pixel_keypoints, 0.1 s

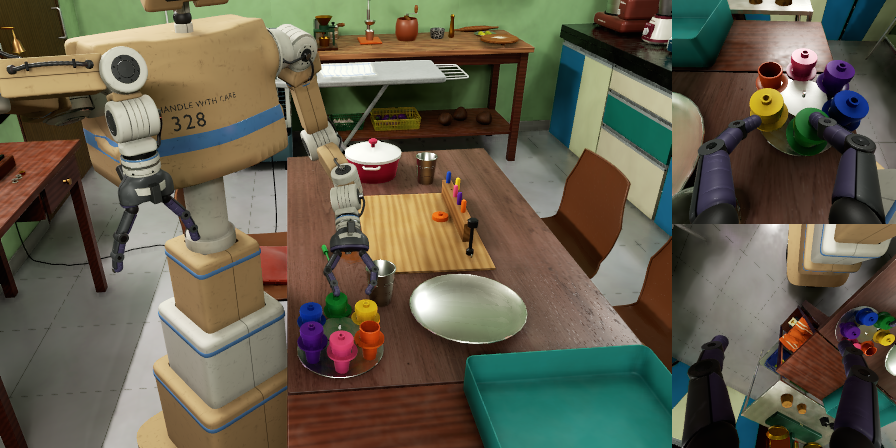R -312 43 1028, 2 88 48, 74 -34 59, 126, tips 0 -74 146, 0 74 147. L 39 150 1346, 6 90 -43, -99 2 -10, 56, tips 0 38 147, 0 -35 146. Base. Camera 882, -2 -88 -48

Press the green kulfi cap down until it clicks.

R310442500 L513519498500592499535590499t500502499i500498500 B500500500
